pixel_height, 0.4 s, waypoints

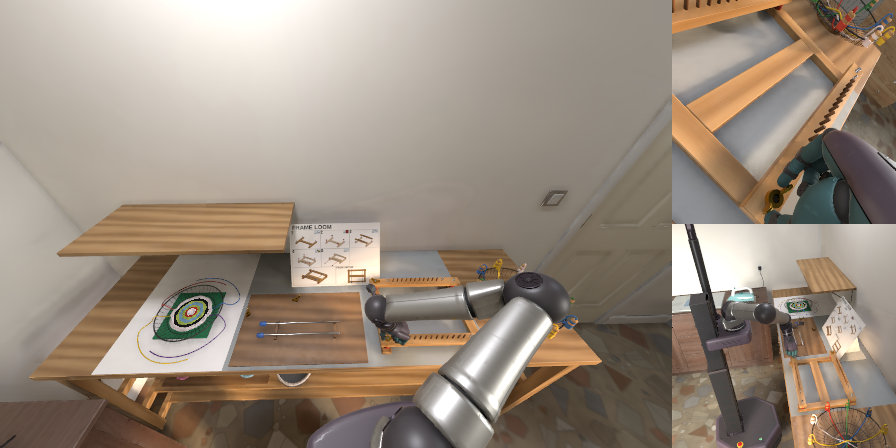R 188 804 396, -18 98 -3, 96 18 22, 13, tips 14 27 125, 15 67 126, 6 43 74, -10 41 66, -21 39 59. Base. Camera 888, 0 60 80, 100 0 0

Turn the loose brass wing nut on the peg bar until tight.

R388336083499632499499t502500499i500500500m500500500l500500500 B500500500
